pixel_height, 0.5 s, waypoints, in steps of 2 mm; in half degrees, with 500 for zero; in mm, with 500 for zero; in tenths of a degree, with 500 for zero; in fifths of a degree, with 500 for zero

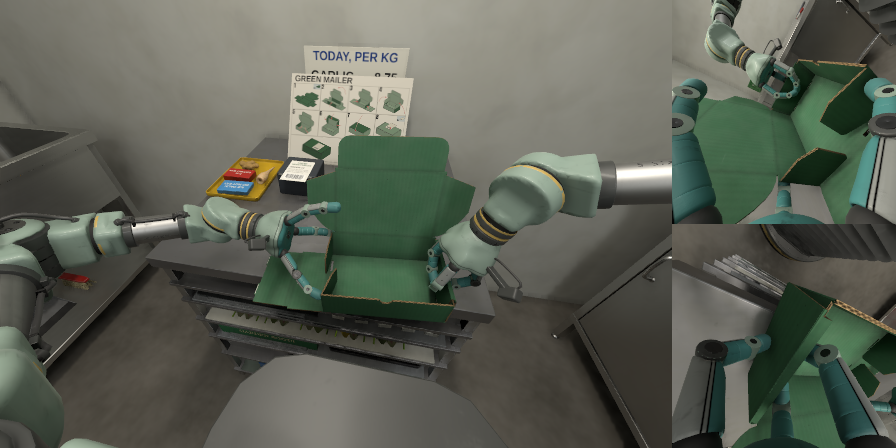R 193 413 293, -28 96 6, -94 -29 19, 8, tips 0 -25 143, 4 -3 140, -6 -2 140. L -6 353 335, 97 9 -22, -23 50 -84, 142, tips 0 95 138, 81 -46 140, -81 -47 139. Base. Head 11 41. Camera 1303, 0 66 75, 100 0 0

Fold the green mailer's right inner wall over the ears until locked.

R430281444493500464517t500524488i468487474m531487475 L332244475500500500499t500499500i501498498m499500499 B500500500
